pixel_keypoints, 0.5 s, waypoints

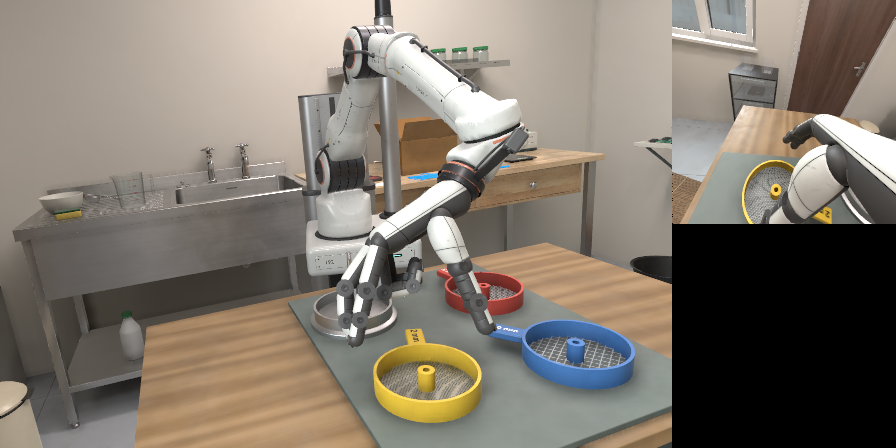R 105 129 594, 8 98 -18, -100 8 -1, 136, tips 21 -16 175, 34 148 177, 9 149 178, -14 57 94, -31 55 85. Base. Camera 379, -8 -96 -25

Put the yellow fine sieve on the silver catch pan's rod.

R574525498646657498523673498t500500500r500500500l501500500 B500500500
